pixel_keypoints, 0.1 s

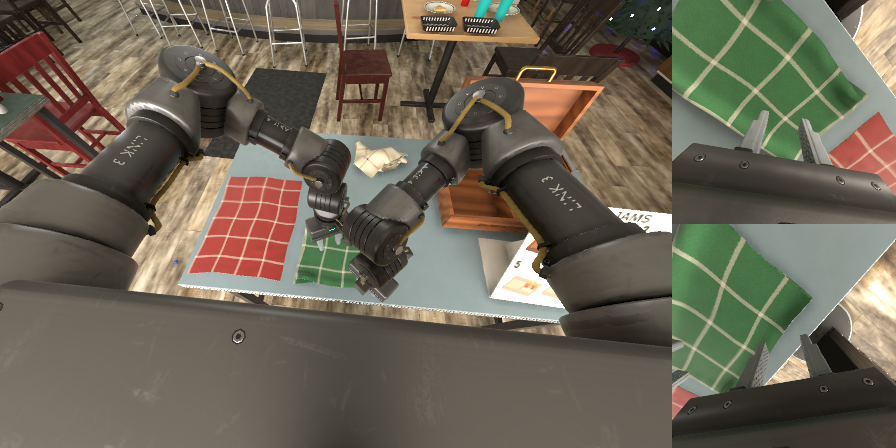R 84 162 601, 0 45 89, 69 65 -32, 45. L -20 56 662, -1 57 82, -92 32 -23, 43. Base. Head 6 60. Camera 658, 0 -50 -87

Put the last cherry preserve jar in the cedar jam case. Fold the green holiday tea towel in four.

R534570502519576498536596507 L496482514486522515506516507 B500500500 E499500
